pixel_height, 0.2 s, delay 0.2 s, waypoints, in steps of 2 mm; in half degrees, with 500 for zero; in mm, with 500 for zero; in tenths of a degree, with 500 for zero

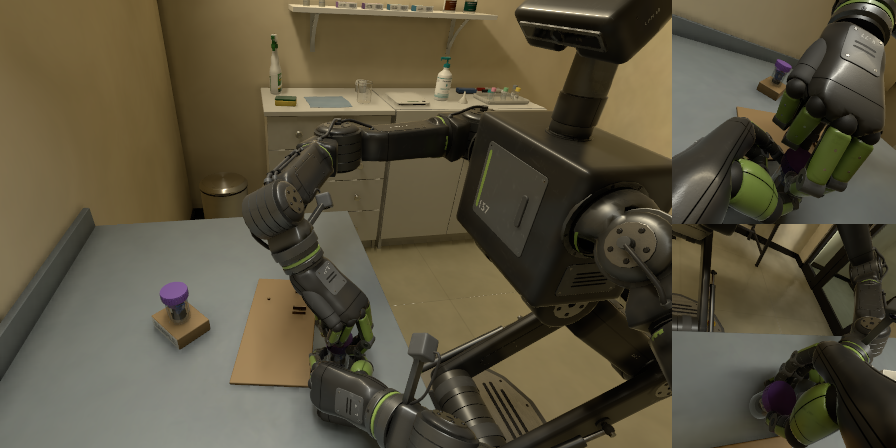R 25 450 402, -1 100 2, 87 2 -50, 31, tips 15 25 124, 24 71 125, 6 72 124, -10 42 56, -22 42 51. L 25 479 394, 1 46 89, 100 1 -2, 17, tips 14 -24 124, 15 -68 125, 7 -45 63, -10 -43 56, -22 -42 51. Base. Camera 1272, 2 53 85, 100 -5 0

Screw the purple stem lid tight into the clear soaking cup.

R337336410499551502486t504535486i498481495m500481493r500500499l501499501 L337353396501500499485t501477494i504523492m500500500r500500500l501501501 B500500500
